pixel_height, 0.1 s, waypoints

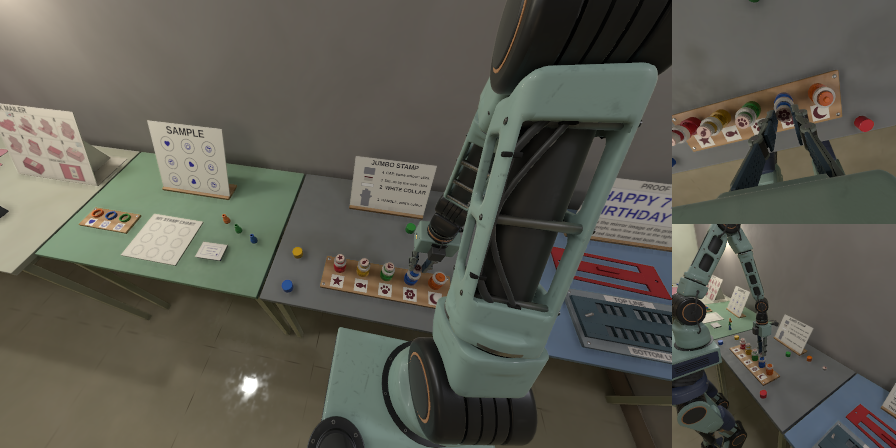R 250 654 316, 0 100 0, 98 0 -19, 25. Base. Camera 772, 0 81 58, 100 0 0

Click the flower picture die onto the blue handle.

R416267099500500500475 B500500500
